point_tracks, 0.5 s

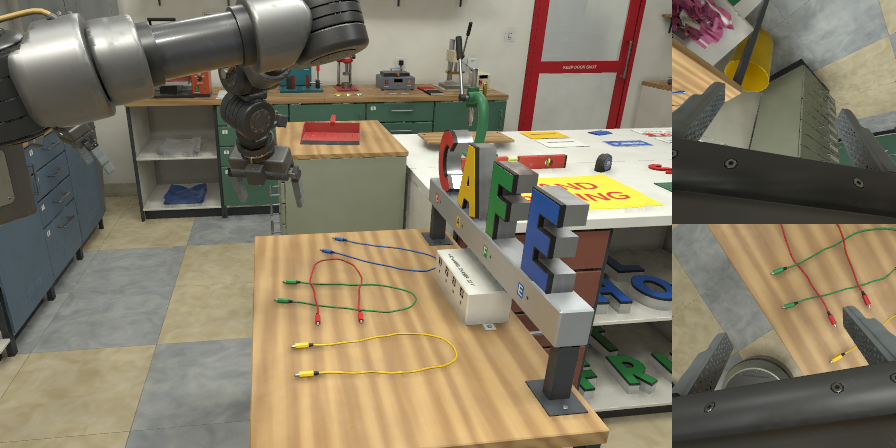R -131 -53 1082, 10 66 74, 97 9 -22, 110. L -581 -148 1310, 32 70 64, -72 -26 64, 110. Base. Camera 637, 0 -93 -38
0: (257.5, 151.3, 0.993)
1: (240.0, 194.0, 1.096)
2: (301.0, 199.2, 1.068)
10: (65.4, 121.8, 1.233)
11: (85.5, 157.4, 1.352)
12: (108.7, 167.5, 1.268)
base: (0.000, 0.000, 0.000)

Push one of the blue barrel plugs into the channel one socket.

0: (258.4, 151.5, 0.991)
1: (240.7, 194.2, 1.095)
2: (301.9, 199.5, 1.066)
10: (65.9, 121.6, 1.232)
11: (85.9, 157.2, 1.350)
12: (109.1, 167.3, 1.267)
base: (0.000, 0.000, 0.131)
